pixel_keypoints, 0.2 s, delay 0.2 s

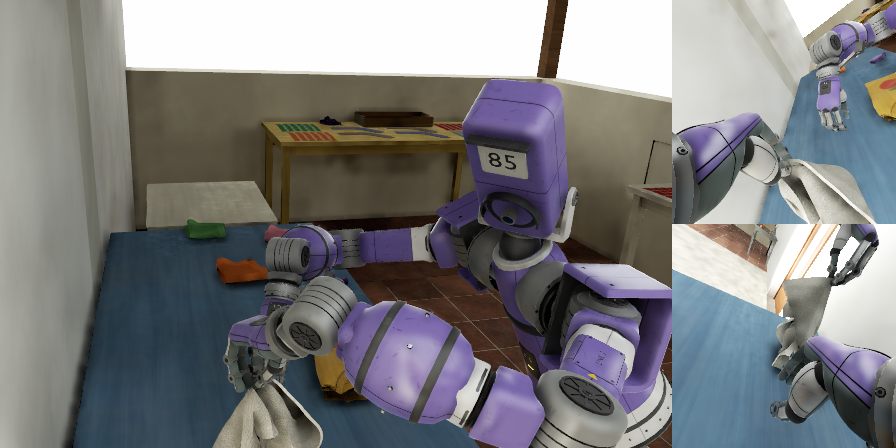R -102 278 1109, -5 94 33, -16 32 -93, 32, tips 15 23 124, 21 70 126, 4 70 125, -12 71 121. L -111 221 854, -19 86 47, 65 47 -60, 0, tips 15 -44 123, 20 -58 126, 4 -53 124, -13 -49 122. Base. Camera 1560, 5 -94 -32

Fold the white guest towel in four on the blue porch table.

R445637500447713498440734503t500500500i500500500m500500500r500500500 L434613503427721501418709500t503477489i499519492m501506497r500499500 B500500500
